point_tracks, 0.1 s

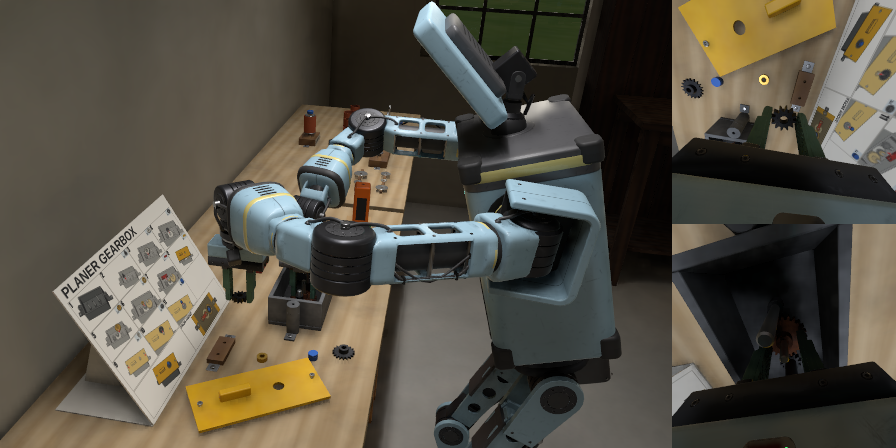R -78 161 1435, -5 90 44, 98 12 -13, 35. L -195 143 1218, -5 90 43, -98 -12 14, 33. Base. Camera 815, 4 -90 -44
0: (303.7, 246.3, 1.382)
1: (291.2, 288.9, 1.439)
2: (313.8, 291.9, 1.431)
10: (237.4, 241.0, 1.166)
11: (226.4, 291.8, 1.221)
12: (251.4, 295.2, 1.214)
base: (0.000, 0.000, 0.000)

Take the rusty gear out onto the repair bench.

0: (303.8, 246.1, 1.382)
1: (298.5, 289.7, 1.436)
2: (306.7, 290.8, 1.434)
10: (237.4, 241.0, 1.166)
11: (234.1, 292.8, 1.219)
12: (243.6, 294.1, 1.216)
